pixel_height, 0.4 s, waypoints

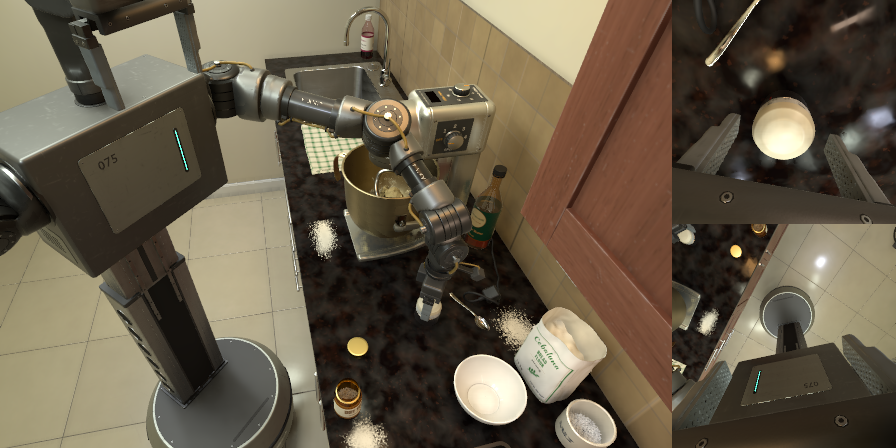R -224 232 498, 0 100 0, -56 0 -83, 110. L 235 865 614, 0 100 1, -43 0 -90, 84. Camera 933, 0 70 72, 100 0 0

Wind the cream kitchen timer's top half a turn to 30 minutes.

R155079700 L429305049499500499500
